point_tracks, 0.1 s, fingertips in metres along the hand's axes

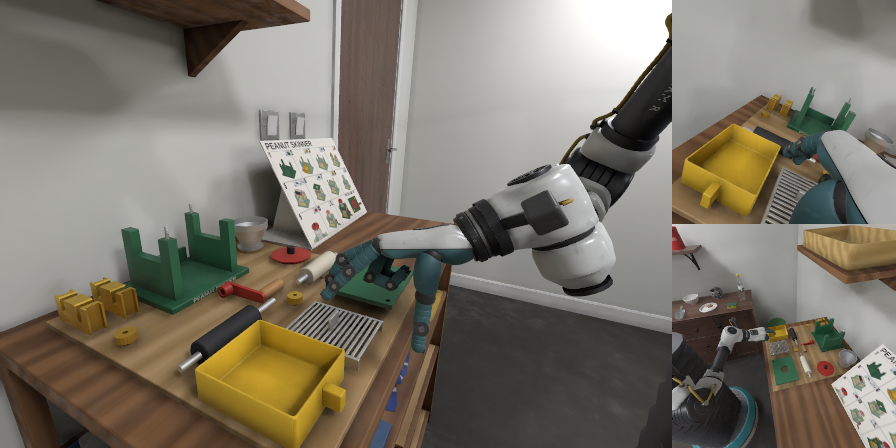R 44 106 372, -43 90 11, -85 -44 28, 96, tips 15 -12 123, 23 106 124, 6 106 125, -10 40 66, -21 39 59. Base. Camera 303, 2 -96 -29
0: (419.0, 222.0, 0.359)
1: (417.5, 340.3, 0.356)
2: (330.2, 288.5, 0.388)
3 thumb: (0.015, -0.012, 0.123)
4 index: (0.023, 0.106, 0.124)
5 middle: (0.006, 0.106, 0.125)
6 ring: (-0.010, 0.040, 0.066)
7 little: (-0.021, 0.039, 0.059)
base: (0.000, 0.000, 0.000)

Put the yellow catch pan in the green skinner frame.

0: (419.1, 221.9, 0.360)
1: (417.6, 340.1, 0.356)
2: (330.4, 288.4, 0.389)
5 middle: (0.005, 0.106, 0.125)
base: (0.000, -0.001, 0.018)
